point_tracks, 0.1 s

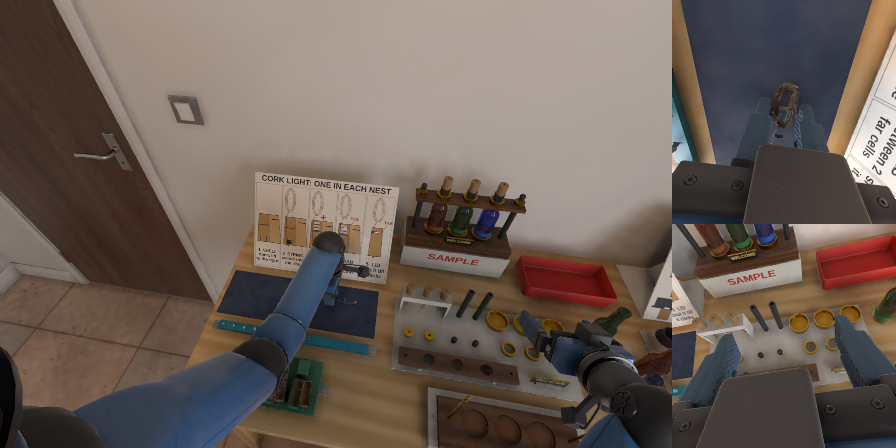R 399 184 600, 15 -20 97, 98 13 -12, 94. L -14 206 945, 1 68 73, 27 -70 66, 26. Base. Camera 866, 0 -68 -73
0: (595.4, 364.4, 0.483)
1: (521.6, 318.8, 0.607)
2: (588.5, 329.5, 0.593)
10: (329.0, 270.8, 0.857)
11: (332.3, 288.3, 0.960)
12: (327.7, 302.0, 0.930)
base: (0.000, 0.000, 0.000)

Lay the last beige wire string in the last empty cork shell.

0: (595.8, 364.8, 0.482)
1: (521.8, 319.0, 0.606)
2: (588.8, 329.8, 0.592)
10: (324.8, 275.7, 0.823)
11: (329.8, 294.7, 0.923)
12: (322.5, 306.4, 0.898)
